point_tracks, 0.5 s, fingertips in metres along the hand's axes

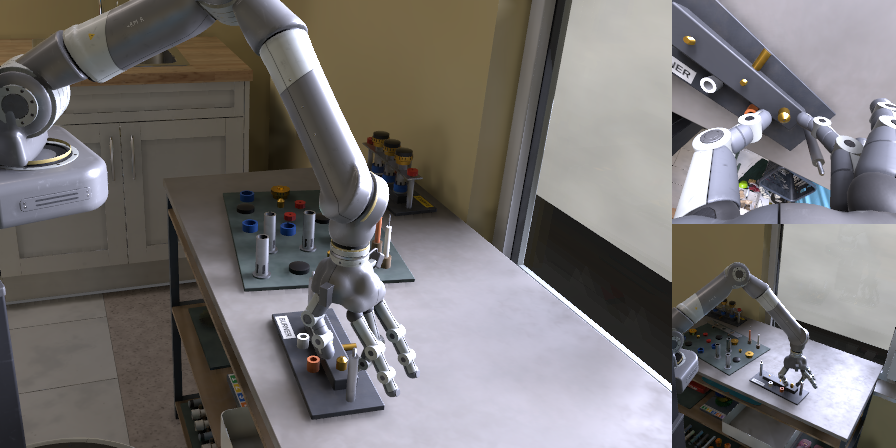R 10 211 1215, -6 91 42, 81 28 -51, 34, tips 0 -30 175, 30 114 165, 0 28 178, -30 114 166. Base. Camera 759, 6 -91 -42
0: (345.7, 288.9, 1.165)
1: (327.5, 347.1, 1.228)
2: (354.7, 359.5, 1.201)
3 thumb: (0.000, -0.030, 0.175)
4 index: (0.030, 0.114, 0.165)
5 middle: (0.000, 0.028, 0.178)
6 ring: (-0.030, 0.114, 0.166)
base: (0.000, 0.000, 0.000)

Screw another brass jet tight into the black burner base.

0: (347.1, 268.1, 1.153)
1: (327.5, 327.5, 1.218)
2: (357.2, 340.4, 1.189)
3 thumb: (0.000, -0.032, 0.175)
4 index: (0.030, 0.124, 0.158)
5 middle: (0.000, 0.029, 0.178)
6 ring: (-0.030, 0.125, 0.158)
base: (0.000, 0.000, 0.001)
